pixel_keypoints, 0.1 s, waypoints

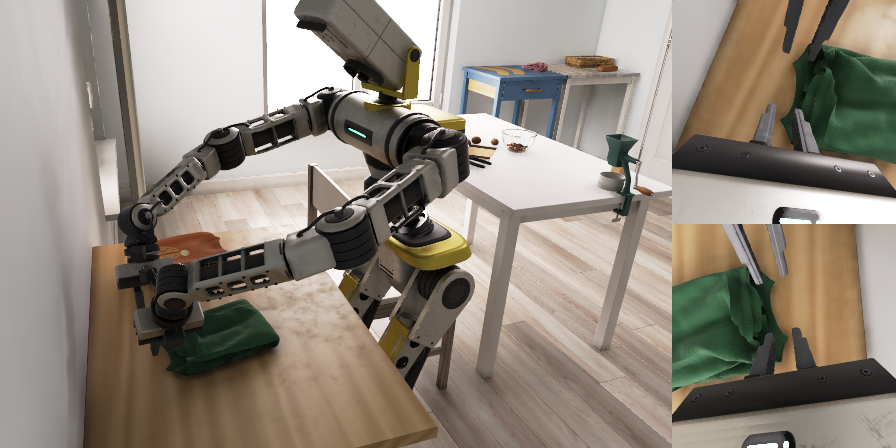R -370 195 1153, 18 98 -7, -89 13 -44, 24. L -325 231 1075, -31 62 72, 86 -14 49, 24. Base. Camera 710, 3 -91 -41

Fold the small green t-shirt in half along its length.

R309550506329633503307639507 L335629498339674496319684497 B500500500
